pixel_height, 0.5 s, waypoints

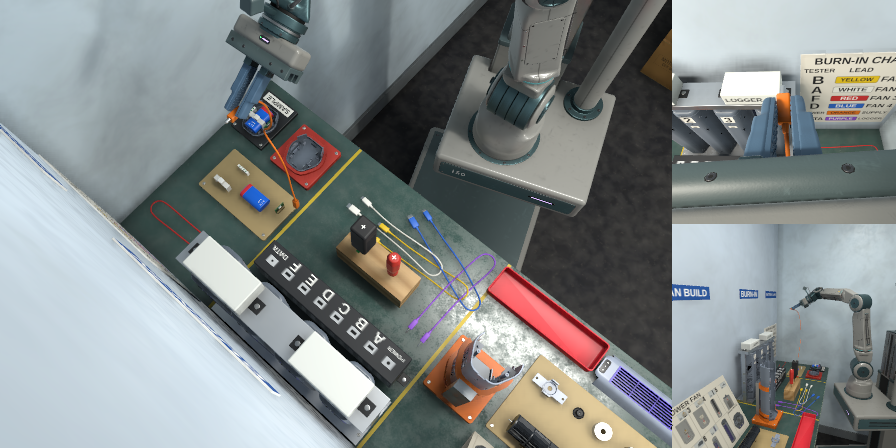R -186 768 468, -53 51 -68, -79 -1 61, 11. Camera 1351, -5 94 34, 100 5 0

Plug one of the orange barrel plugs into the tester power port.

R270086721482500495489
